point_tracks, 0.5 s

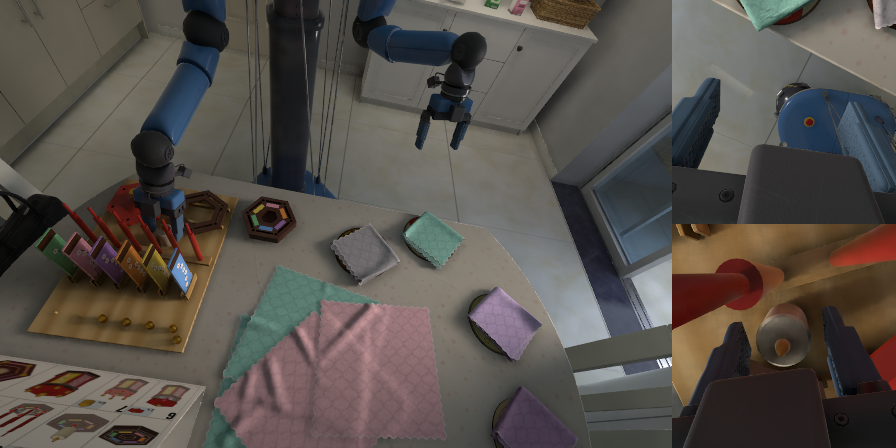R -428 19 794, -21 78 59, -97 -24 -1, 58. L 272 -215 853, -10 76 64, -98 4 -21, 94. Base. Camera 768, 15 -57 -81
0: (157.8, 189.9, 0.724)
1: (178.9, 234.3, 0.795)
2: (148.3, 226.7, 0.794)
10: (451.6, 97.1, 0.776)
11: (416.8, 142.4, 0.841)
12: (455.5, 142.8, 0.865)
base: (0.000, 0.000, 0.000)

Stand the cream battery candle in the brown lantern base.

0: (157.7, 190.2, 0.724)
1: (173.7, 233.3, 0.795)
2: (153.3, 228.2, 0.794)
10: (451.5, 97.2, 0.776)
11: (416.8, 142.4, 0.841)
12: (455.4, 142.8, 0.865)
